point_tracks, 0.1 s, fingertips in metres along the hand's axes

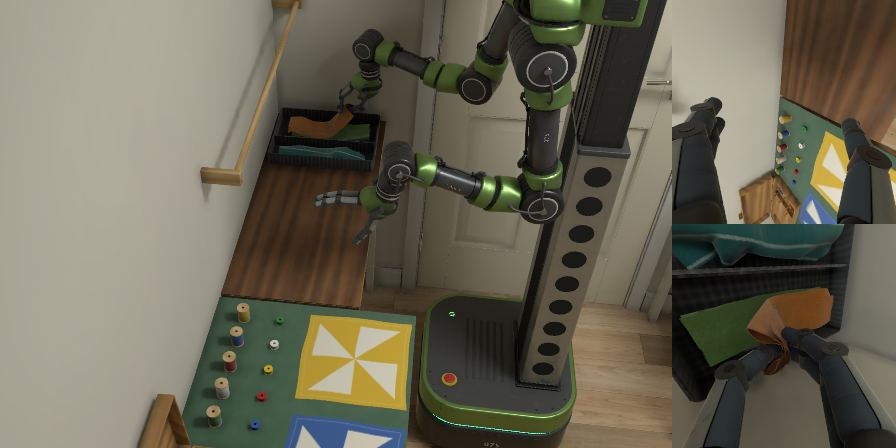R 27 -356 2463, -56 56 61, -82 -49 -30, 0, tips 0 -8 147, 12 6 148, -12 6 147. L 7 -7 1923, -78 38 49, 61 64 47, 126, tips 0 75 145, 12 -74 147, -12 -74 146. Base. Camera 1506, 0 -74 -68
0: (366.4, 81.5, 2.390)
1: (346.3, 109.3, 2.466)
2: (341.1, 105.8, 2.460)
3 thumb: (0.000, -0.008, 0.147)
4 index: (0.012, 0.006, 0.148)
5 middle: (-0.012, 0.006, 0.147)
10: (378.2, 200.3, 1.864)
11: (355.8, 239.1, 1.957)
12: (319.1, 200.1, 1.888)
13 thumb: (0.000, 0.075, 0.145)
14 index: (0.012, -0.074, 0.147)
15 middle: (-0.012, -0.074, 0.146)
base: (0.000, 0.000, 0.000)

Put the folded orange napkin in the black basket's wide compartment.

0: (369.1, 86.3, 2.400)
1: (351.4, 115.1, 2.478)
2: (345.9, 112.0, 2.473)
3 thumb: (0.000, 0.009, 0.138)
4 index: (0.012, -0.009, 0.142)
5 middle: (-0.012, -0.007, 0.141)
10: (378.2, 200.3, 1.864)
11: (355.7, 239.1, 1.957)
12: (319.1, 200.2, 1.888)
